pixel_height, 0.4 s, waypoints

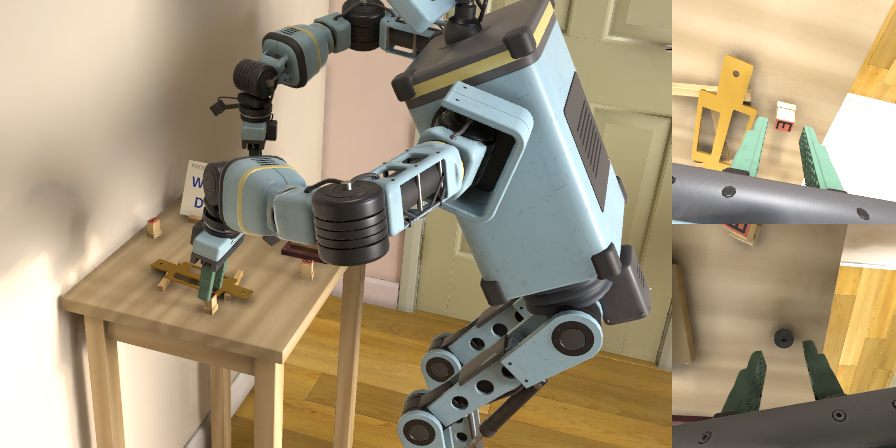R -135 804 1766, 0 100 1, 2 -1 100, 39. L -174 813 1301, -18 98 6, -32 0 -95, 34. Base. Camera 863, 2 46 89, 100 -5 0

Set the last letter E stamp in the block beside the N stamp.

L210293034500500500488 B500500500
